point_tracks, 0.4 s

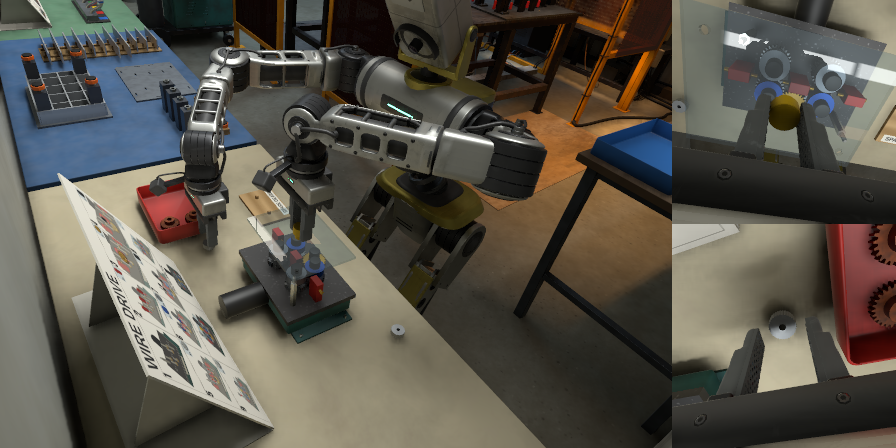R -271 21 991, -10 78 62, -53 -57 63, 39. L -61 7 818, -10 78 62, -54 -56 63, 25. Base. Camera 1517, 10 -78 -62
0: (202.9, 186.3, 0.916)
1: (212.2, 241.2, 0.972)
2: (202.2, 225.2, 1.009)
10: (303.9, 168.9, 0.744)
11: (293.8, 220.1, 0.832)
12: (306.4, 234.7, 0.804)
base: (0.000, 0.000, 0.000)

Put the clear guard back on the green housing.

0: (203.2, 186.3, 0.916)
1: (212.4, 241.2, 0.972)
2: (202.4, 225.1, 1.009)
10: (300.6, 173.9, 0.774)
11: (294.3, 226.4, 0.855)
12: (299.7, 232.7, 0.843)
